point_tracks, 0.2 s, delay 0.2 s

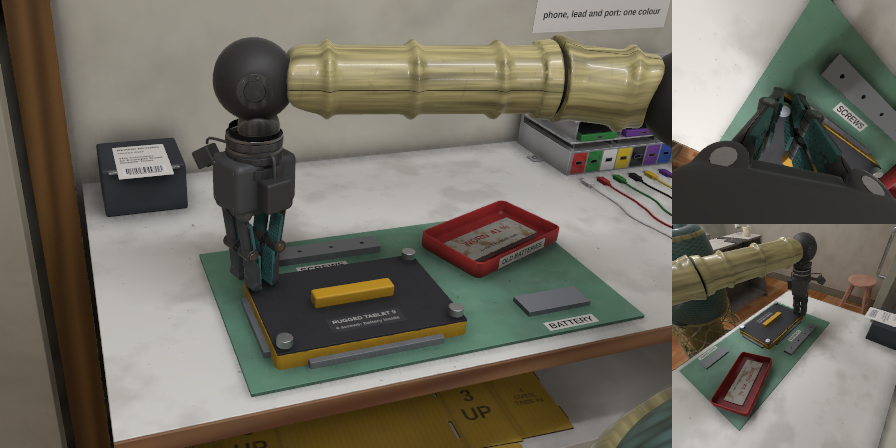R -98 51 876, -5 88 47, 76 -27 59, 13. Camera 513, 5 -88 -47
0: (253.4, 174.3, 0.819)
1: (242.2, 269.4, 0.866)
2: (264.6, 261.1, 0.885)

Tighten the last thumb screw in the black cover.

0: (253.4, 174.9, 0.821)
1: (242.7, 264.6, 0.878)
2: (264.6, 267.2, 0.875)
